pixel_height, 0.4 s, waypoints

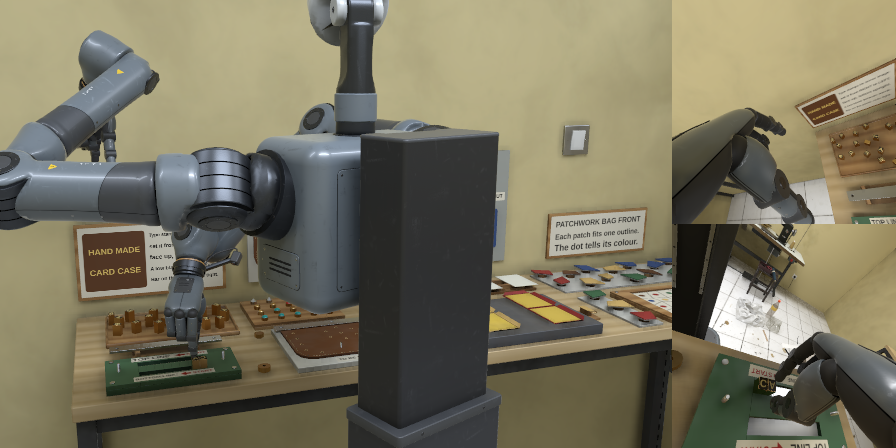R -279 518 1306, 0 100 0, -7 0 -100, 9, tips 16 29 123, 25 63 125, 6 45 63, -14 43 56. L -456 164 1370, 0 100 0, 62 0 -78, 71, tips 17 13 122, 29 -105 124, 6 -44 75, -13 -40 67. Base. Camera 578, 0 21 98, 100 0 0

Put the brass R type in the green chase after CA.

R178325075500531500503t501498500i500503500m500499509r500498507 L099159414500500500499t500500500i500500500m500500500r500500500 B500500500
